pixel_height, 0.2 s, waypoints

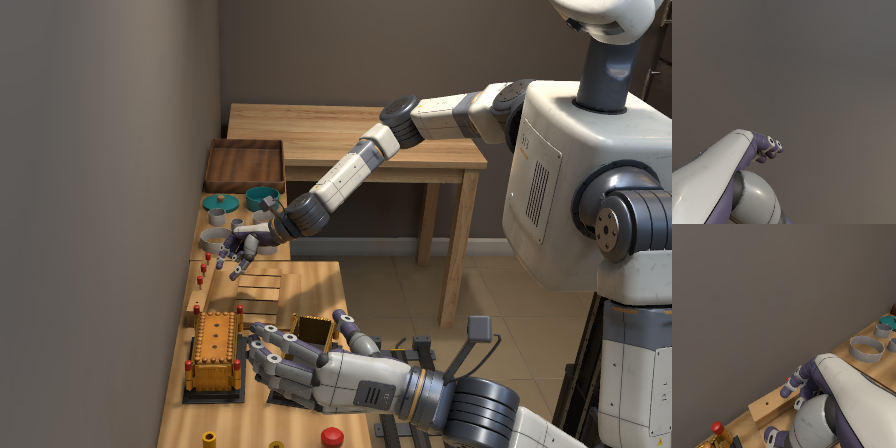R -192 815 1287, -48 77 -42, -66 0 75, 23, tips 15 21 124, 15 73 126, 6 43 74, -10 40 66, -21 39 60. L -12 479 643, -61 -3 79, 78 19 60, 96, tips 15 12 123, 21 -106 124, 4 -106 125, -13 -107 122, -28 -104 102. Base. Camera 953, 3 47 88, 100 -6 0

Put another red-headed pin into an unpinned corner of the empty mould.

R219258134500507499501t500500500i500501500m500500500r500500500l501500500 L301325474 B500500500
